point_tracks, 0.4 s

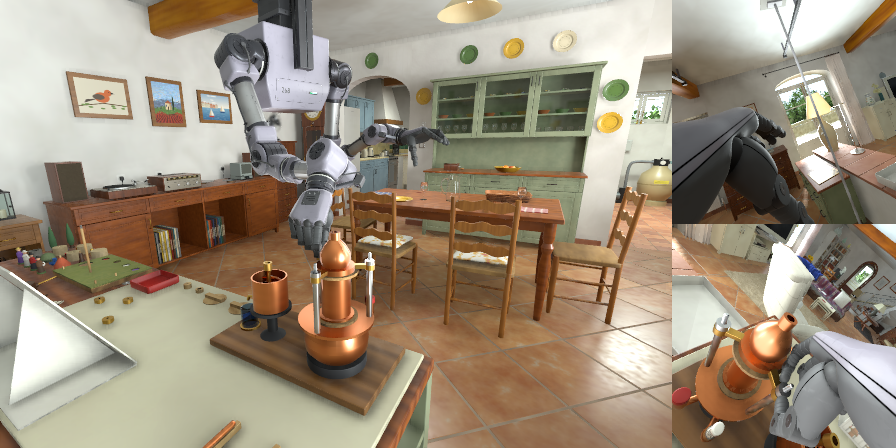R -36 67 682, 1 97 24, -28 23 -93, 9, tips 15 29 108, 22 60 109, 5 45 64, -12 42 57, -28 40 52. L 317 -247 1122, 28 84 -46, -61 53 59, 96, tips 15 12 123, 26 -105 124, 5 -106 125, -16 -106 122, -40 -102 103. Base. Camera 467, -1 -97 -25
0: (316.6, 198.0, 0.653)
1: (320.1, 252.7, 0.695)
2: (315.5, 257.1, 0.669)
3: (0.015, 0.029, 0.108)
4: (0.022, 0.060, 0.109)
5: (0.005, 0.045, 0.064)
6: (-0.012, 0.042, 0.057)
7: (-0.028, 0.040, 0.052)
10: (413.4, 126.5, 1.178)
11: (414.4, 162.0, 1.157)
12: (440.6, 139.7, 1.088)
13: (0.015, 0.012, 0.123)
14: (0.026, -0.105, 0.124)
15: (0.005, -0.106, 0.125)
16: (-0.016, -0.106, 0.122)
17: (-0.040, -0.102, 0.103)
base: (0.000, 0.000, 0.000)

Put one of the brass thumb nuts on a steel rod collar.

0: (316.6, 198.1, 0.653)
1: (320.5, 252.4, 0.698)
2: (315.0, 257.6, 0.666)
3: (0.015, 0.026, 0.108)
4: (0.022, 0.064, 0.109)
7: (-0.027, 0.040, 0.052)
